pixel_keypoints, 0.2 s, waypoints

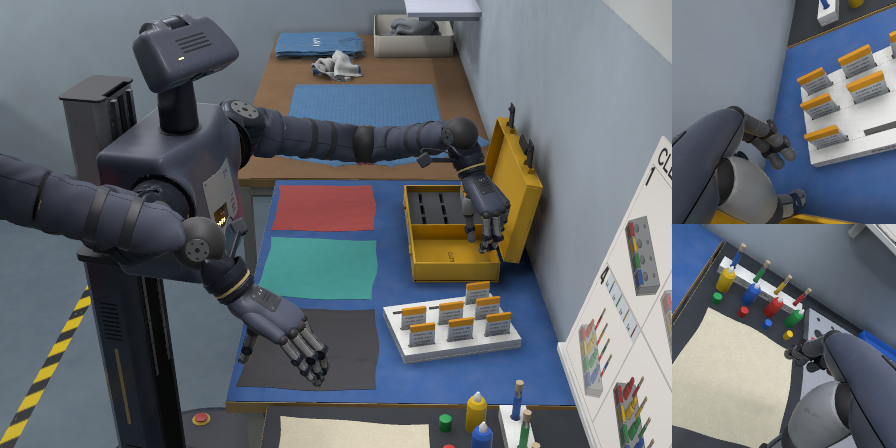R -78 202 1164, 1 88 48, 97 11 -22, 96, tips 15 -12 123, 21 106 124, 4 106 125, -13 107 122, -28 104 102. L 292 36 1636, 1 88 48, -49 -42 77, 28, tips 15 -25 125, 24 -68 125, 6 -68 125, -10 -40 66, -22 -39 59. Base. Camera 946, -1 -88 -48

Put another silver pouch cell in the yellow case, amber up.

R442602500 L647480469636549473648570467t500501499i500499500m500499500r500500499l500500500 B500500499
